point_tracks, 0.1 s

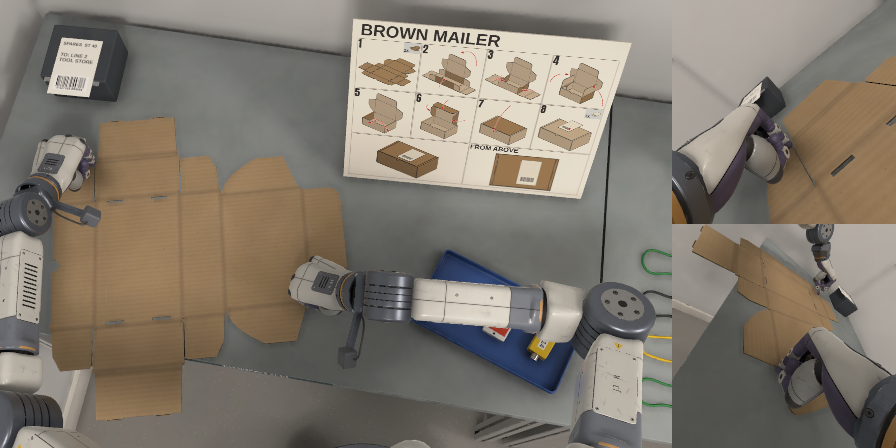R -44 131 1262, -9 29 95, -91 -40 4, 0, tips 21 44 80, 18 45 124, 6 44 74, -10 40 66, -22 38 60. L -443 -110 1353, 7 0 100, -16 99 2, 0, tips 21 -44 80, 17 -48 125, 6 -44 75, -10 -40 66, -22 -38 60. Camera 1245, -1 -33 -94
0: (313.2, 286.2, 1.148)
1: (314.2, 303.8, 1.261)
2: (303.3, 298.9, 1.262)
3: (0.021, 0.044, 0.080)
4: (0.018, 0.045, 0.124)
5: (0.006, 0.044, 0.074)
6: (-0.010, 0.040, 0.066)
7: (-0.022, 0.038, 0.060)
10: (59.4, 156.0, 1.234)
11: (87.5, 167.2, 1.353)
12: (89.2, 156.2, 1.353)
13: (0.021, -0.044, 0.080)
14: (0.017, -0.048, 0.125)
15: (0.006, -0.044, 0.075)
16: (-0.010, -0.040, 0.066)
17: (-0.022, -0.038, 0.060)

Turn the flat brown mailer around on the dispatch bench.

0: (316.3, 260.9, 1.163)
1: (316.5, 279.7, 1.277)
2: (306.4, 273.6, 1.279)
4: (0.017, 0.049, 0.125)
5: (0.006, 0.044, 0.075)
10: (37.1, 170.4, 1.228)
11: (67.4, 180.6, 1.347)
12: (69.2, 169.5, 1.347)
13: (0.021, -0.045, 0.080)
14: (0.017, -0.046, 0.124)
